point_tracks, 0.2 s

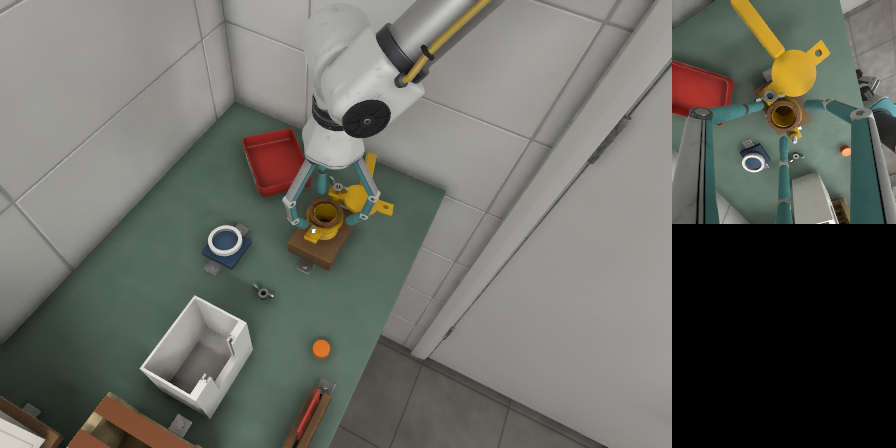R -17 -22 720, -8 55 83, 14 83 -53, 70, tips 0 -41 199, 36 21 199, -36 20 199. Base. Camera 674, 8 -55 -83
0: (330.1, 158.9, 0.620)
1: (321.1, 186.7, 0.744)
2: (328.4, 232.8, 0.696)
3: (0.000, -0.041, 0.199)
4: (0.036, 0.021, 0.199)
5: (-0.036, 0.020, 0.199)
base: (0.000, 0.000, 0.000)

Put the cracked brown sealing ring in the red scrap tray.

0: (330.3, 160.3, 0.623)
1: (321.3, 187.5, 0.747)
2: (328.6, 233.7, 0.699)
3: (0.000, -0.042, 0.200)
4: (0.035, 0.020, 0.199)
